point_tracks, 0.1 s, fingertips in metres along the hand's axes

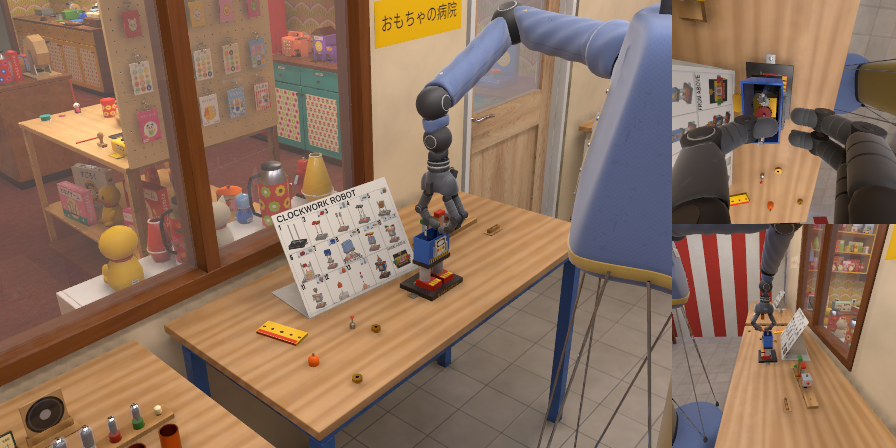R 294 14 1848, 9 92 39, 71 21 -68, 13, tips 0 -18 158, 15 17 160, -15 17 160. Base. Camera 1000, -5 -91 -42
0: (438.2, 188.1, 1.802)
1: (434.9, 226.9, 1.859)
2: (444.3, 229.4, 1.837)
3 thumb: (0.000, -0.018, 0.158)
4 index: (0.015, 0.017, 0.160)
5 middle: (-0.015, 0.017, 0.160)
base: (0.000, 0.000, 0.000)

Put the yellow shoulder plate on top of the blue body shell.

0: (438.1, 185.9, 1.799)
1: (434.9, 224.9, 1.856)
2: (444.2, 227.3, 1.835)
